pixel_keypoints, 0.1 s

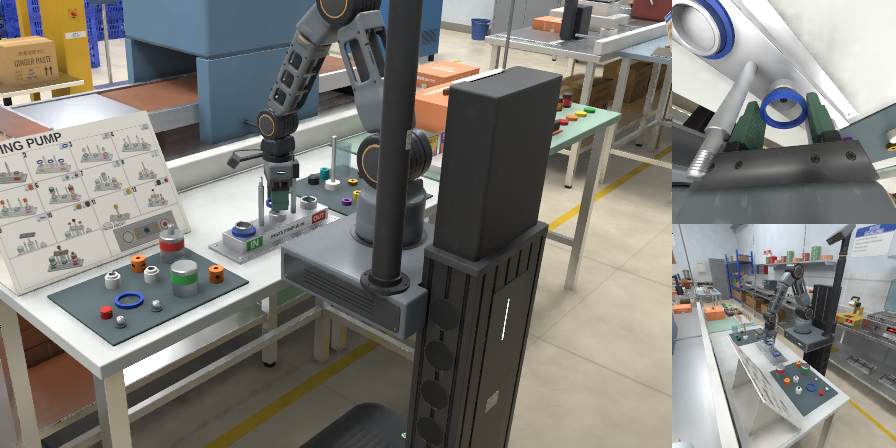R -136 -57 1630, -4 90 43, -23 -43 88, 52. Base. Camera 730, 4 -90 -43

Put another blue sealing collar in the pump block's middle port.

R441394501444475503439457500 B500500500
